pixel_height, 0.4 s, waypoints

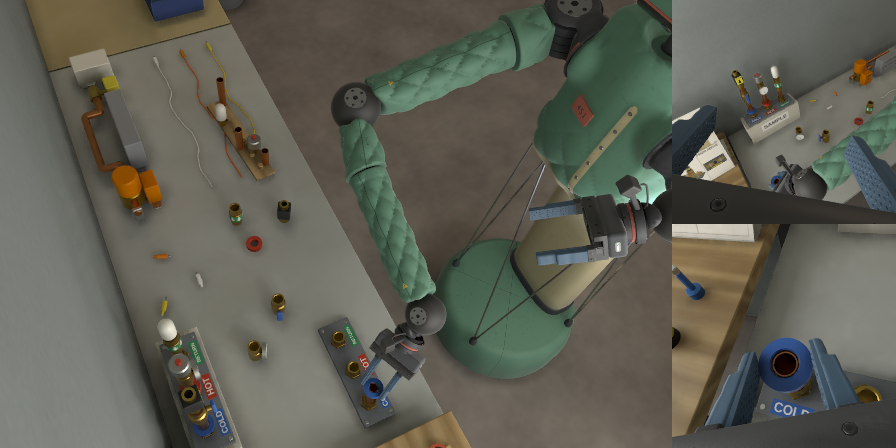R 173 1383 412, -47 69 -55, -76 0 64, 43. L 386 862 510, -92 38 2, 18 37 91, 110. Base. Camera 1523, 5 86 51, 100 -6 0

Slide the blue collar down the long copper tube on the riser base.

R371391091500501500490 L539234660500500500500 B500500500
